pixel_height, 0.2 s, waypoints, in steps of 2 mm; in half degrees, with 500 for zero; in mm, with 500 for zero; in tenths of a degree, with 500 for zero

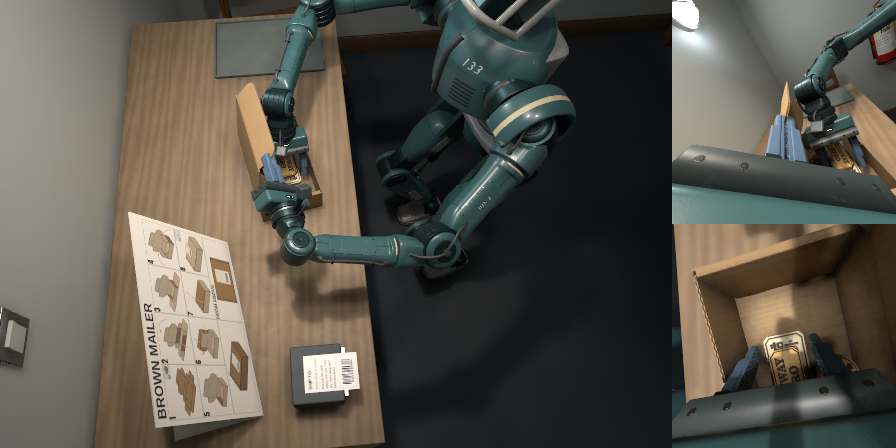R -125 1187 676, 5 93 -35, -96 -5 -28, 69. L -146 970 585, -32 0 95, 69 69 23, 2. Base. Camera 2083, 0 91 41, 100 0 0

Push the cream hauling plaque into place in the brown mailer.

R288176441501500498500 L268159557501500500499
